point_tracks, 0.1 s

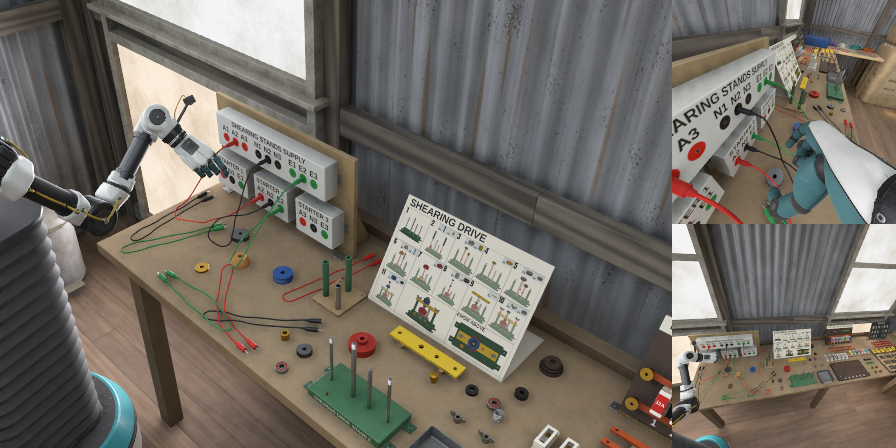R -335 -153 1981, 35 50 79, 71 42 -57, 41, tips 14 8 117, 15 86 118, 7 44 74, -10 41 64, -21 39 57. Base. Camera 1271, 0 -81 -59
0: (195.3, 143.8, 1.886)
1: (210.1, 164.9, 1.999)
2: (223.3, 173.1, 1.963)
3: (0.014, 0.008, 0.117)
4: (0.015, 0.086, 0.118)
5: (0.007, 0.044, 0.074)
6: (-0.010, 0.041, 0.064)
7: (-0.021, 0.039, 0.057)
base: (0.000, 0.000, 0.000)

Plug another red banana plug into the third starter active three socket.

0: (201.8, 149.7, 1.865)
1: (217.1, 170.8, 1.977)
2: (230.0, 179.5, 1.940)
3: (0.015, 0.008, 0.117)
4: (0.015, 0.086, 0.119)
6: (-0.010, 0.040, 0.065)
7: (-0.021, 0.039, 0.059)
